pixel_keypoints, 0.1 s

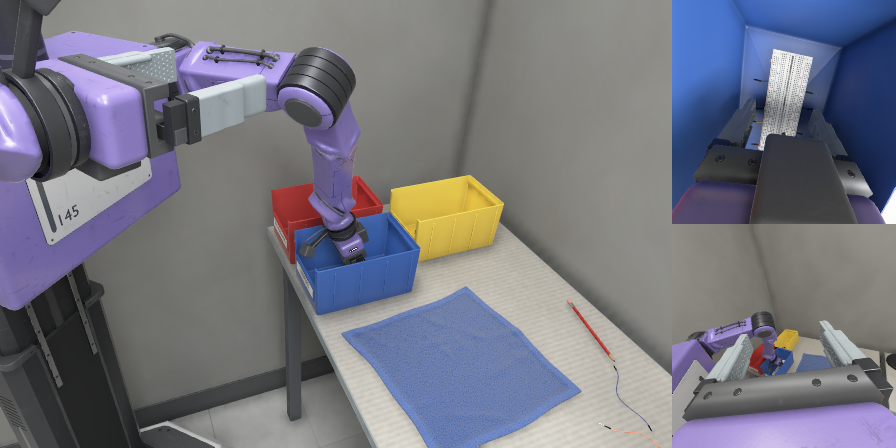R -108 -117 434, 57 -39 72, 82 35 -46, 94. L 45 104 1188, 25 72 64, 37 54 -75, 77. Camera 801, 4 -82 -57

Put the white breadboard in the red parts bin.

R231339499 L508519508530595508512555508
